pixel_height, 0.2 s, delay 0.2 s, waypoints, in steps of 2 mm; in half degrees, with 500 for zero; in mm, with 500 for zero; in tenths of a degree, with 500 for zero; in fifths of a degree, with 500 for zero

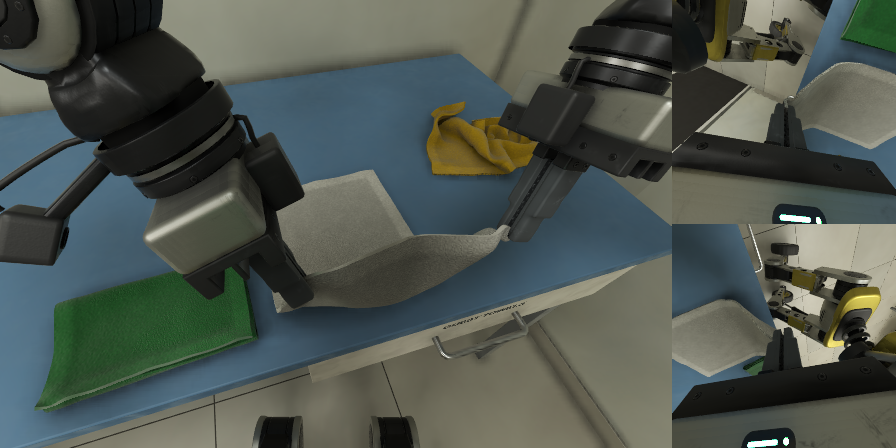R 169 222 173, -22 91 -34, 27 -28 -92, 2. L -33 223 112, 37 91 -17, -27 28 92, 3. Base. Head 0 52. Camera 1225, 0 79 62, 100 0 0

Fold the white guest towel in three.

R505237491500500500498 L290299490501500500498 B500500500 E500499
